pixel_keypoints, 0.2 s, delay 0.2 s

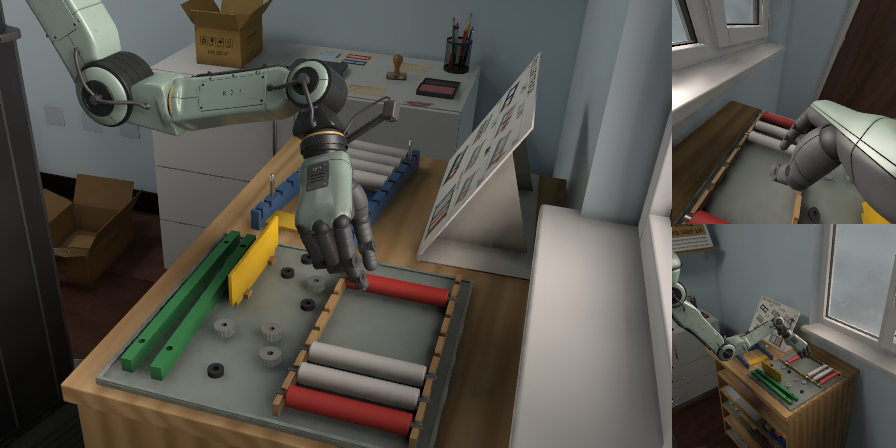R 38 62 1004, 37 86 35, -30 47 -83, 15, tips 20 32 148, 21 80 150, 8 53 89, -14 48 80. Base. Camera 668, 4 -87 -49

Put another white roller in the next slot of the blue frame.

R495529445532637446526657448t500500500i500499500m500500500r500500499
